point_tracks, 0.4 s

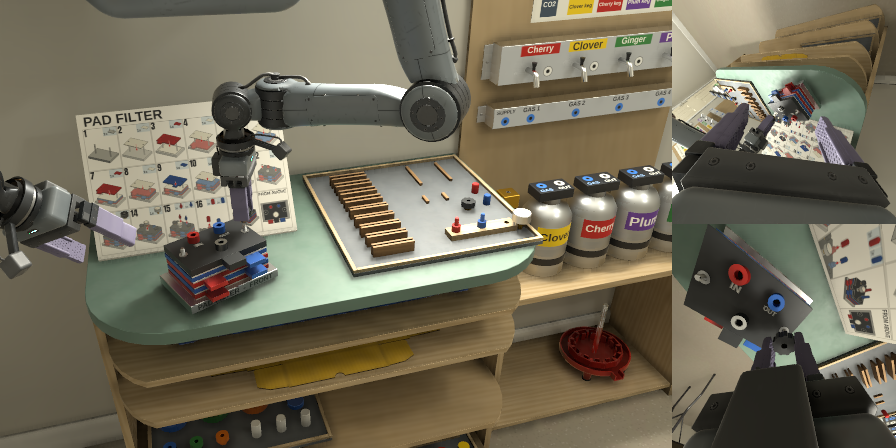R -177 -27 1220, 2 86 51, 7 -51 86, 30. L -340 28 923, 50 38 78, -86 25 44, 94. Base. Camera 735, -1 -86 -51
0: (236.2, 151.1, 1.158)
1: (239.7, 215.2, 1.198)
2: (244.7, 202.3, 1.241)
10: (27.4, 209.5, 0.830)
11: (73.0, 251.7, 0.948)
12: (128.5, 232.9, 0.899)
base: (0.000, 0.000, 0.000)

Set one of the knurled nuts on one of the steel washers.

0: (236.3, 156.6, 1.165)
1: (241.3, 216.3, 1.217)
2: (243.4, 210.9, 1.235)
